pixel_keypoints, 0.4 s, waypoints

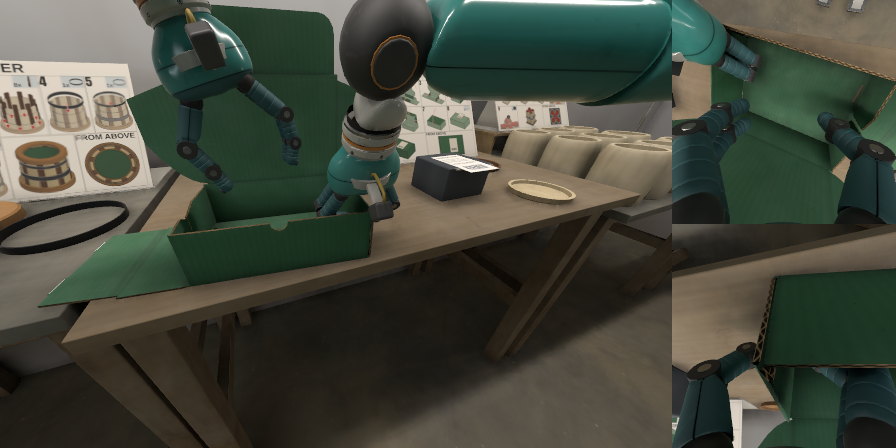R 31 0 367, -3 59 80, -97 16 -16, 10, tips 0 -12 127, 12 15 130, -12 14 130. L -104 -76 295, 27 78 57, -85 47 -23, 74, tips 0 46 145, 12 -45 147, -12 -45 147. Base. Head -15 31. Camera 993, 0 -86 -52

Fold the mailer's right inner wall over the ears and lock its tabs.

R528412505524498501512501505t500512494i500487493m500487494 L421271630418430617484404580t500501500i500499500m500499500 B500500500 E501500
